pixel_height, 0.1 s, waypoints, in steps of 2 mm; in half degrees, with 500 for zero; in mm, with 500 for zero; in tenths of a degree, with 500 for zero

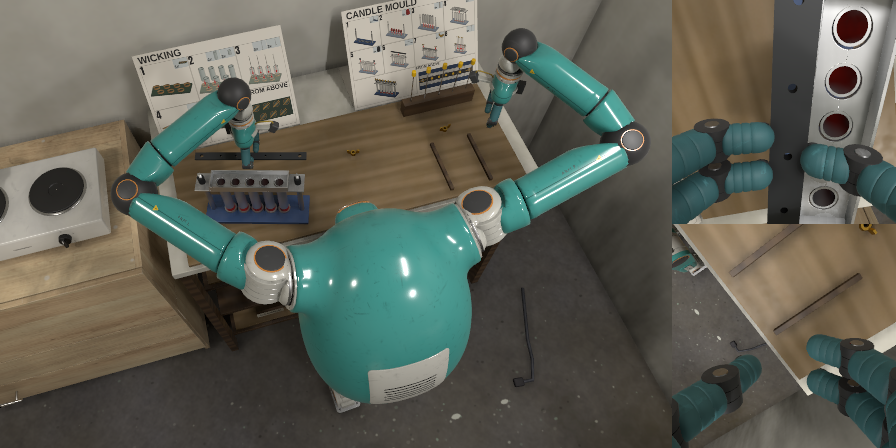R 375 1069 880, -1 100 1, 27 -1 96, 27, tips 0 -22 146, 12 21 147, -12 21 146. L -235 1117 798, 0 100 2, -1 2 -100, 14, tips 0 18 129, 12 -13 131, -12 -13 130. Base. Camera 2193, -2 88 47, 100 2 0

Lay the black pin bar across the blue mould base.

R491115561500500500501t500500500i500500500m500500500 L247157540499500500486t500486491i500513493m500512494 B501500500
